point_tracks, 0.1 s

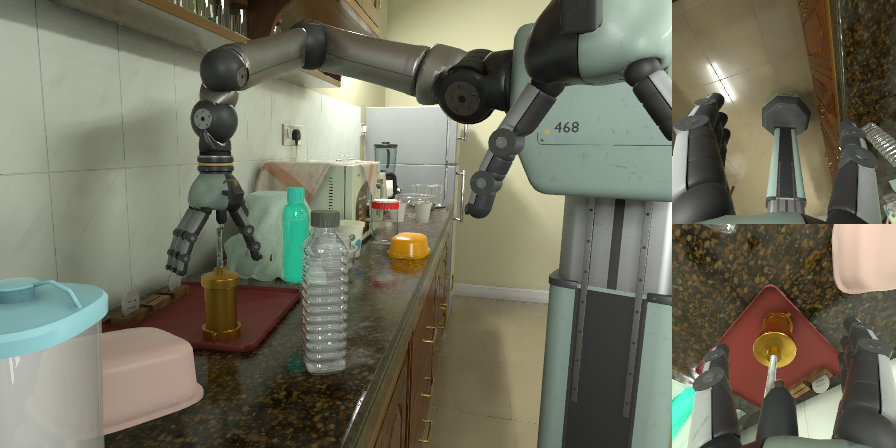R -204 58 852, -1 99 15, -78 9 -62, 126, tips 0 -75 145, 23 74 147, 0 74 147, -23 74 147. L 174 -13 346, -1 99 16, -79 -10 61, 126, tips 0 76 145, 23 -74 147, 0 -74 147, -23 -74 147. Base. Camera 1191, 1 -99 -16
0: (215.3, 187.1, 0.833)
1: (254.3, 251.1, 0.897)
2: (175.9, 262.1, 0.806)
3: (0.000, -0.075, 0.145)
4: (0.023, 0.074, 0.147)
5: (0.000, 0.074, 0.147)
6: (-0.023, 0.074, 0.147)
10: (598.2, 26.1, 0.327)
11: (481.9, 197.6, 0.390)
12: (712.6, 214.6, 0.302)
13: (0.000, 0.076, 0.145)
14: (0.023, -0.074, 0.147)
15: (0.000, -0.074, 0.147)
16: (-0.023, -0.074, 0.147)
base: (0.000, 0.000, 0.000)

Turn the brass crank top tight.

0: (206.6, 190.7, 0.835)
1: (251.8, 257.7, 0.869)
2: (165.3, 261.5, 0.839)
5: (0.000, 0.073, 0.147)
10: (596.8, 26.2, 0.328)
11: (480.7, 197.4, 0.391)
12: (710.7, 214.5, 0.302)
